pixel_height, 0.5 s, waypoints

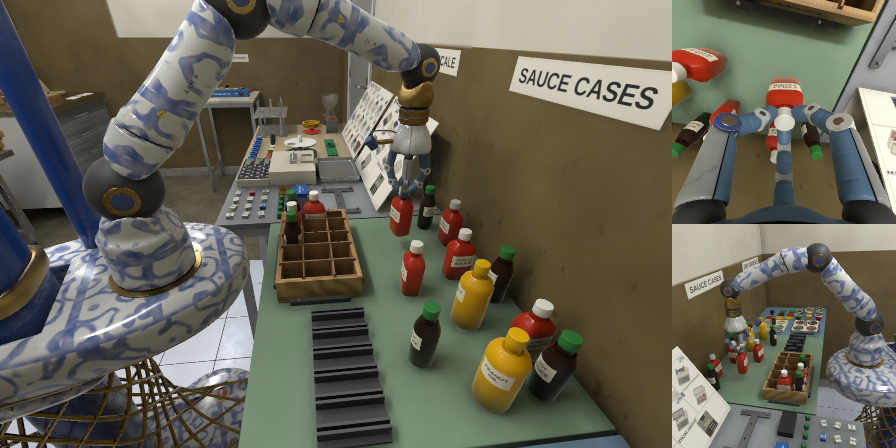R 159 301 640, 1 100 0, 24 0 97, 18, tips 0 -17 147, 15 9 146, -14 8 147. Base. Camera 465, 0 53 85, 100 0 0

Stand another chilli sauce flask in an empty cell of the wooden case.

R356174194500511501485t500512495i485491492m516490491 B500499500
